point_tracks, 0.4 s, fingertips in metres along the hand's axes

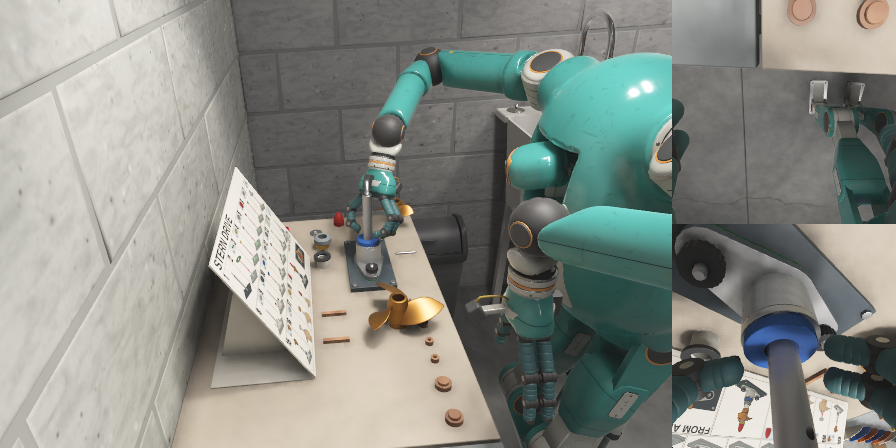R 71 25 1151, -18 98 8, 75 19 -63, 48, tips 0 -33 130, 12 32 132, -12 32 132. L 260 209 735, 5 88 48, -5 -47 88, 126, tips 0 75 145, 12 -74 147, -12 -74 147. Base. Camera 1453, -5 -88 -47
0: (377.3, 181.1, 1.141)
1: (355.2, 231.0, 1.172)
2: (379.2, 237.3, 1.129)
3 thumb: (0.000, -0.033, 0.130)
4 index: (0.012, 0.032, 0.132)
5 middle: (-0.012, 0.032, 0.132)
10: (527.3, 301.9, 0.678)
11: (499.8, 335.4, 0.799)
12: (537.4, 410.1, 0.671)
13 thumb: (0.000, 0.075, 0.145)
14 index: (0.012, -0.074, 0.147)
15 middle: (-0.012, -0.074, 0.147)
base: (0.000, 0.000, 0.000)

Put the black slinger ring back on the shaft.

0: (377.3, 176.4, 1.135)
1: (354.3, 226.4, 1.168)
2: (380.1, 233.1, 1.122)
3 thumb: (0.000, -0.035, 0.132)
4 index: (0.012, 0.035, 0.135)
5 middle: (-0.012, 0.035, 0.135)
10: (527.2, 302.0, 0.678)
11: (499.8, 335.5, 0.799)
12: (537.3, 410.3, 0.671)
